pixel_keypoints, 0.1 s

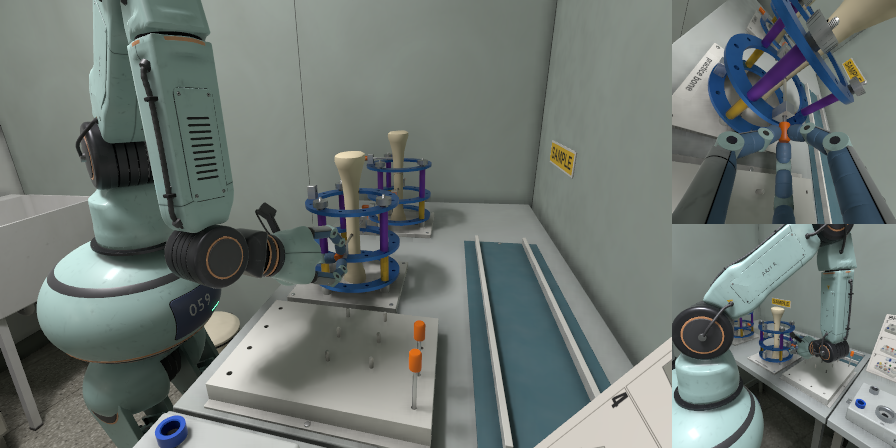R 1 58 635, 62 9 78, 78 -17 -60, 9, tips 0 -12 146, 11 6 145, -11 6 146. Base. Camera 349, -6 -94 -33

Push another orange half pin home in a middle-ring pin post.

R452544510496548504505545513t499513493i484491490m517490489 B500500500
